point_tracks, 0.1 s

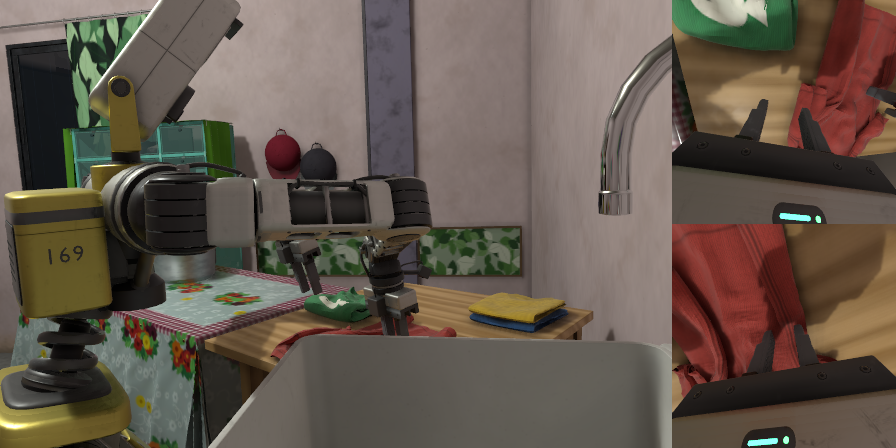R 125 244 1104, 17 96 20, 56 7 -82, 28. L -58 146 1246, 30 94 17, 56 -3 -83, 44. Base. Camera 400, -5 -99 -12
0: (387.4, 287.6, 1.080)
1: (388.9, 340.3, 1.123)
2: (404.5, 346.3, 1.084)
10: (293.2, 237.7, 1.226)
11: (317.0, 287.7, 1.220)
12: (302.5, 285.7, 1.273)
base: (0.000, 0.000, 0.000)

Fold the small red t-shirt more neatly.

0: (387.9, 287.7, 1.078)
1: (391.1, 341.2, 1.118)
2: (403.5, 345.9, 1.086)
